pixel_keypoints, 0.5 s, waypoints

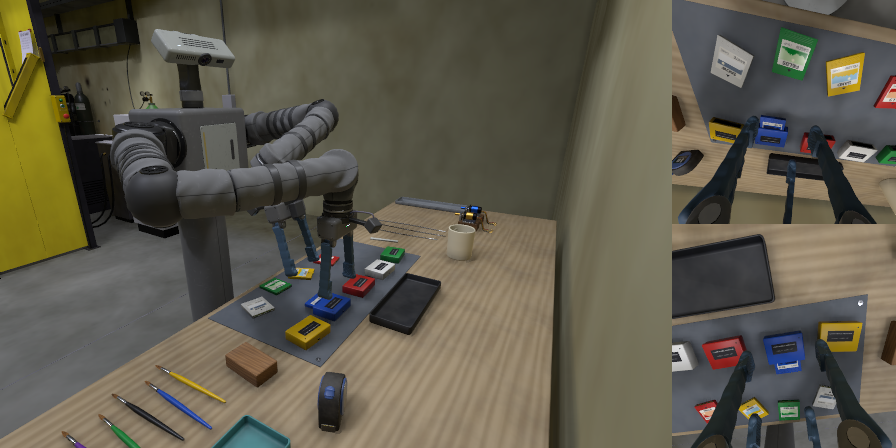R 4 131 811, 0 95 32, -50 28 -82, 95. L -84 96 880, 27 95 17, 51 -29 81, 78. Camera 471, 0 -95 -33

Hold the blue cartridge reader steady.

R501511499513570500487601500 L447499484473558478451580483
